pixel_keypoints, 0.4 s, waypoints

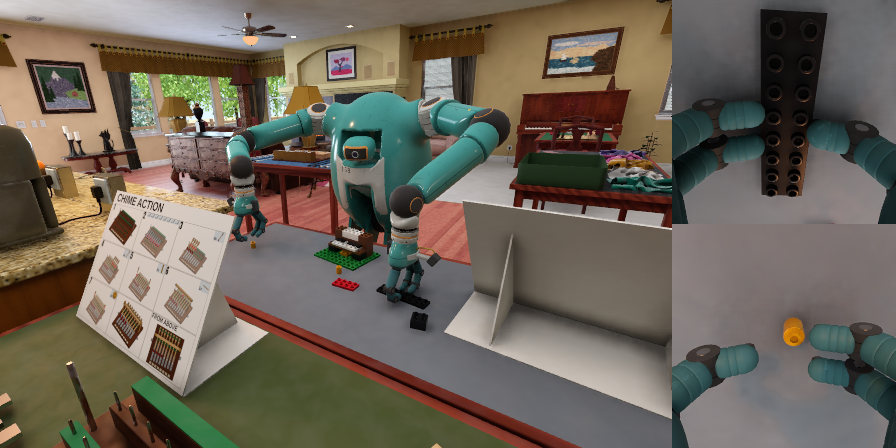R -279 48 1101, 4 94 33, 51 -30 81, 30, tips 0 -24 129, 12 23 131, -12 22 130. L 158 172 802, 3 94 34, -66 28 -70, 25, tips 0 23 130, 12 -19 130, -12 -19 130. Base. Camera 436, -4 -94 -33

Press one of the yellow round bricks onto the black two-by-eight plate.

R410468500410523504419518497t500500500i500500499m500500500 L541480619537546622544540607t500490496i500508497m500507497 B500500500
